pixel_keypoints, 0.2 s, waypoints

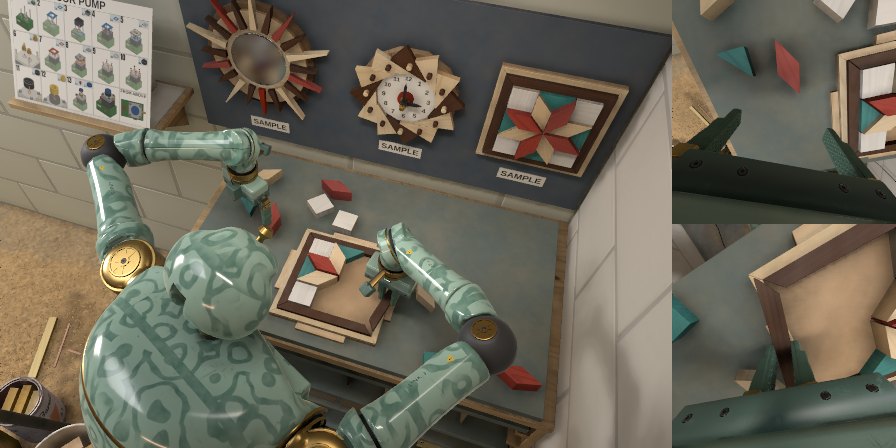R 121 170 1200, -1 62 79, -85 -42 32, 20. L -210 -39 1272, 0 61 79, 72 55 -42, 110. Base. Camera 1136, 1 -61 -79

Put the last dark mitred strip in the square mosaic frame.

R549563504549607508541602501 L408425500432497500398454500 B500500500
